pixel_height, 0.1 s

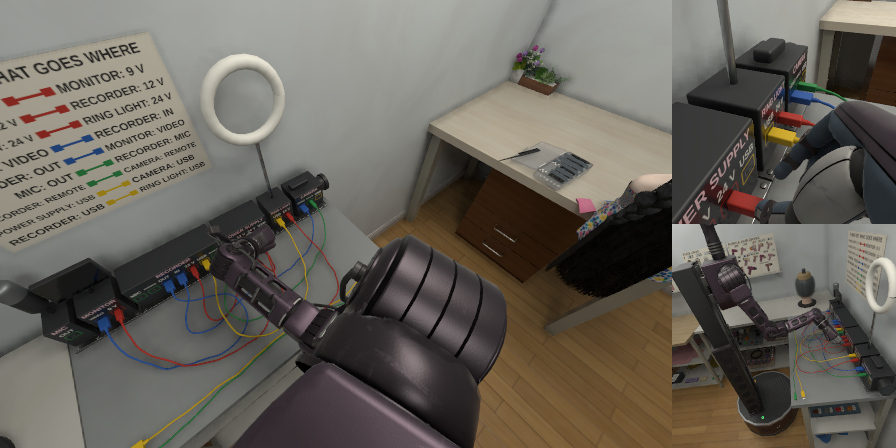R -224 615 436, -38 77 51, 78 -3 63, 10, tips 12 24 104, 13 55 105, 6 36 60, -9 34 54, -19 33 48. Base. Head -59 52. Camera 702, 0 79 61, 100 0 0

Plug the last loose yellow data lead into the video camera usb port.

R268232107500500500505t500497500i500503500m499500501r500500502l501500501 B500500500
